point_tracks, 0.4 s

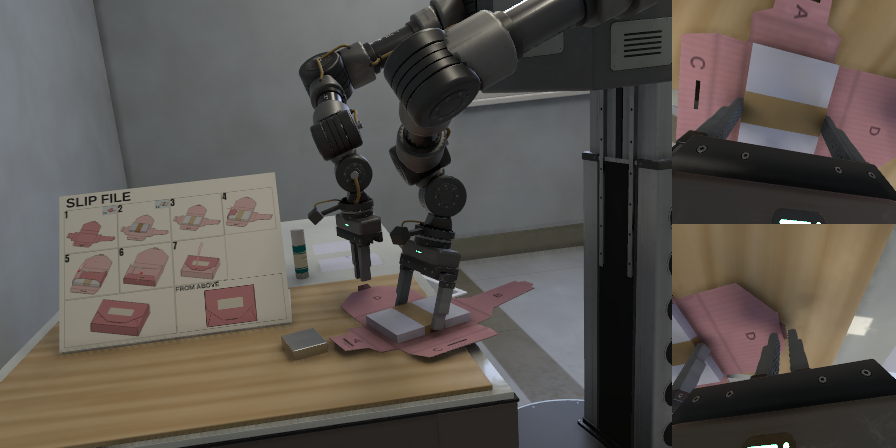R 54 100 1193, 10 97 22, -44 -16 89, 13. L 145 155 1027, -18 98 9, -43 -16 89, 104. Base. Camera 432, -10 -97 -23
0: (356.1, 215.0, 1.166)
1: (365.6, 274.4, 1.178)
2: (357.7, 270.5, 1.208)
10: (430.9, 244.6, 1.016)
11: (398.9, 301.5, 1.083)
12: (438.6, 322.7, 0.972)
base: (0.000, 0.000, 0.000)

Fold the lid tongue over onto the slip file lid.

0: (356.2, 214.9, 1.165)
1: (365.6, 274.3, 1.178)
2: (357.7, 270.5, 1.207)
10: (432.7, 248.3, 1.013)
11: (401.6, 305.8, 1.076)
12: (438.9, 326.0, 0.973)
